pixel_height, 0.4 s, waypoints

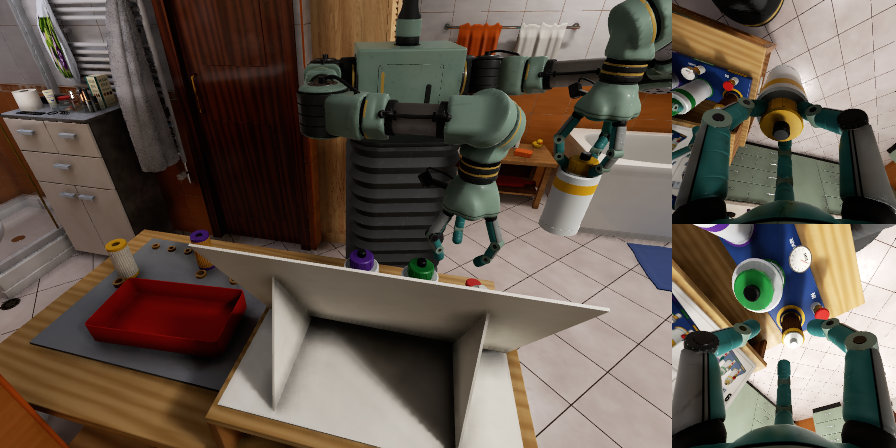R 221 393 501, -1 100 1, 96 1 27, 61, tips 0 -39 146, 33 19 147, -33 19 147. L 473 274 614, 0 100 0, 82 0 57, 37, tips 0 25 145, 24 -14 146, -24 -13 146. Base. Camera 626, -1 55 83, 100 2 0

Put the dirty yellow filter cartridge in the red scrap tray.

R490258229499500499501t500500500i501500500m500500500 L588159354501500500485t501468481i457523466m544520467 B500500500
